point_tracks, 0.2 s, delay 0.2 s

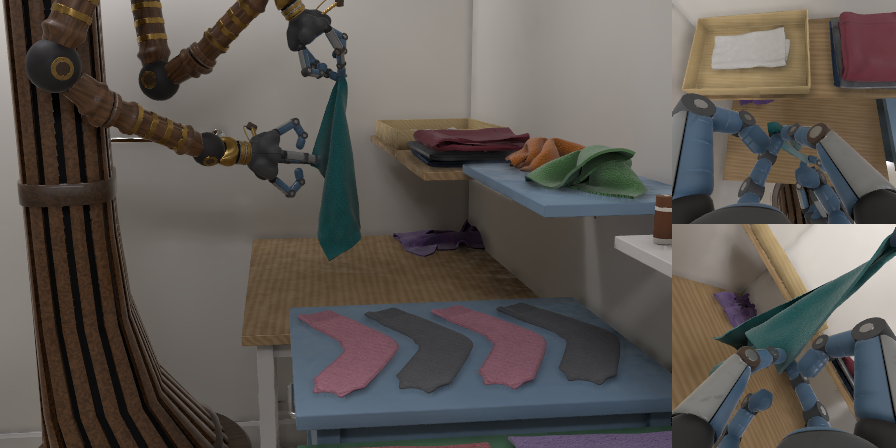R -61 -166 1962, 88 5 47, 47 2 -88, 2, tips 0 -9 178, 34 0 132, 0 12 179, -34 0 133. L 6 -395 1979, 58 76 29, 64 -21 -74, 1, tips 0 7 177, 34 0 132, 1 -13 180, -34 0 132. Camera 1282, -1 -98 -20
0: (268.8, 154.6, 1.905)
1: (309.7, 159.2, 1.971)
2: (313.4, 158.8, 1.952)
3: (0.000, -0.009, 0.178)
4: (0.034, 0.000, 0.132)
5: (0.000, 0.012, 0.179)
6: (-0.034, 0.000, 0.133)
10: (309.9, 33.5, 1.944)
11: (339.7, 70.2, 1.971)
12: (334.6, 73.1, 1.987)
13: (0.000, 0.007, 0.177)
14: (0.034, 0.000, 0.132)
15: (0.001, -0.013, 0.180)
16: (-0.034, 0.000, 0.132)

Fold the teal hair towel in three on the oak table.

0: (270.8, 147.2, 1.870)
1: (310.5, 156.9, 1.941)
2: (314.5, 155.5, 1.925)
3: (0.000, -0.004, 0.175)
5: (0.000, 0.005, 0.175)
10: (311.0, 36.6, 1.957)
11: (340.9, 73.1, 1.979)
12: (336.4, 75.7, 1.995)
13: (0.000, 0.003, 0.175)
15: (0.000, -0.006, 0.176)
16: (-0.033, 0.000, 0.133)
